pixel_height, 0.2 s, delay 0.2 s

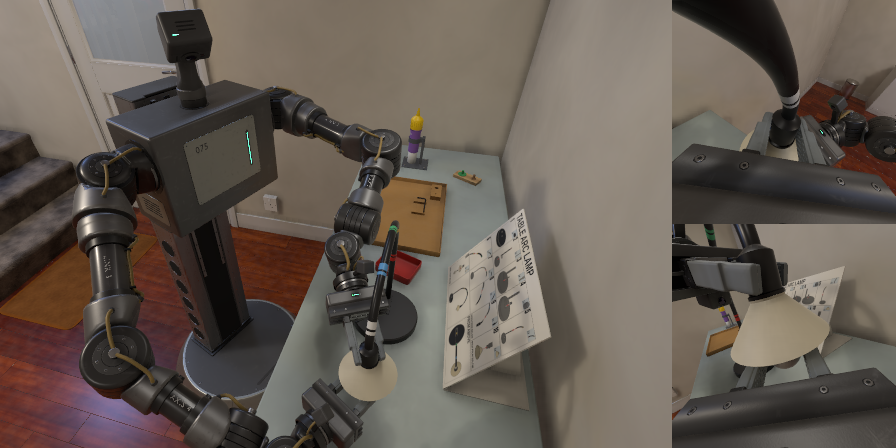R 64 682 387, 72 0 69, 69 0 -72, 44. L 61 598 384, 21 31 -93, -98 3 -21, 32. Base. Camera 863, 0 62 79, 100 0 0

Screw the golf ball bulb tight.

R367378182500486500510 L368354265501500500468 B500500500
